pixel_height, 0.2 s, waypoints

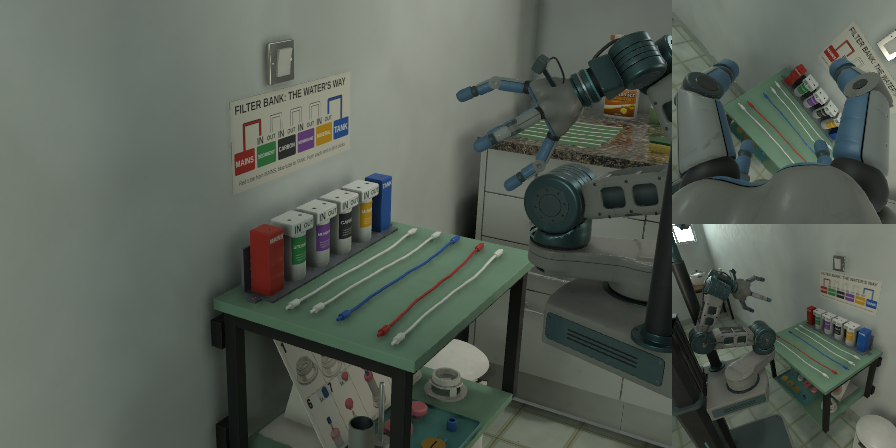R 263 346 1383, -82 54 18, 29 13 95, 149, tips 0 -84 158, 85 0 158, 0 85 158, -85 0 158. Camera 719, 0 34 94, 100 -1 0

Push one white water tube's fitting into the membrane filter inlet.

R481140367507490494485t500510499i490500499m500490499r510500499
